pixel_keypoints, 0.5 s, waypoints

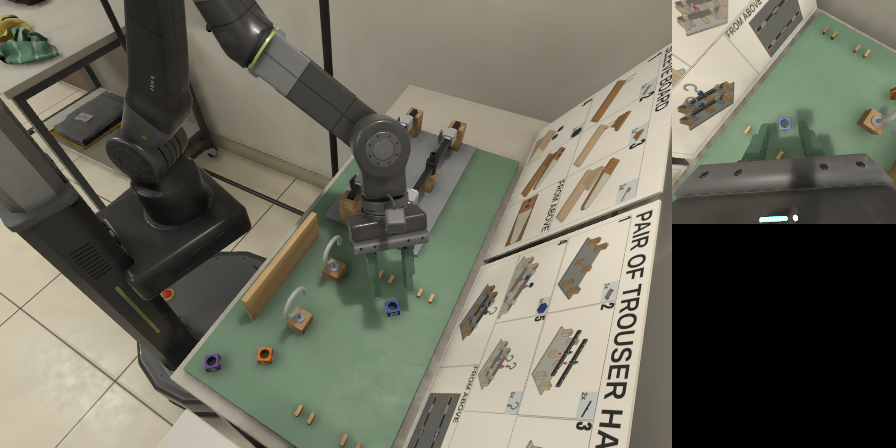R 89 96 632, 13 92 37, -98 17 -8, 41. Base. Camera 630, -5 -62 -78

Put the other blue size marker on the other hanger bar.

R548519548572613542536622543 B500500500
